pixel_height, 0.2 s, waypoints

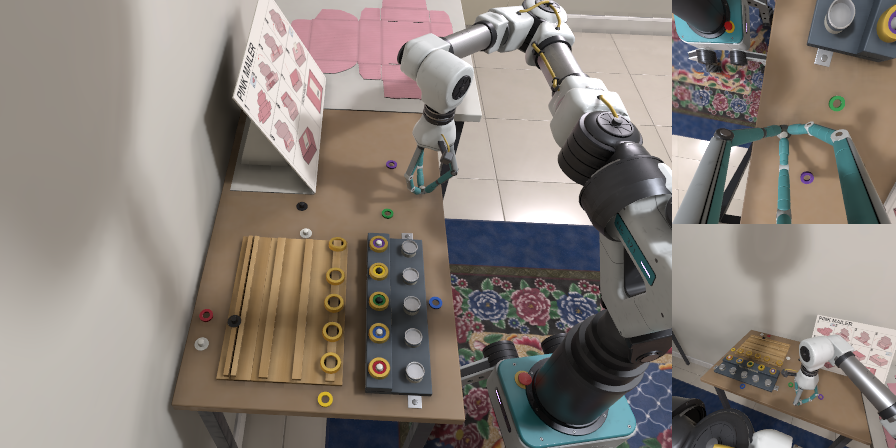R 209 879 797, 0 100 0, -93 0 36, 12, tips 0 -12 199, 11 7 200, -11 6 200. Camera 907, 1 79 62, 100 -2 0

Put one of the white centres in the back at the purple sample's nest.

R417207060500500500488t500508498i489494496m510494496
